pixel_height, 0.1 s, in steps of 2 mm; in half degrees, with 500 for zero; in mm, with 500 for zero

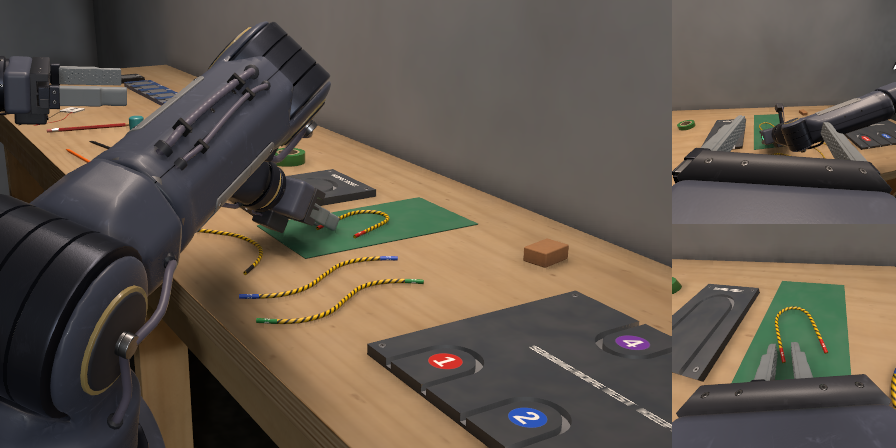R -20 405 1217, 58 54 61, 73 0 -69, 20. L -266 194 1088, 96 7 27, 27 2 -96, 110. Camera 1282, 0 32 95, 100 0 0

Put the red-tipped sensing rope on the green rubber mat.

R321218438500500500502 L113085544500500500500
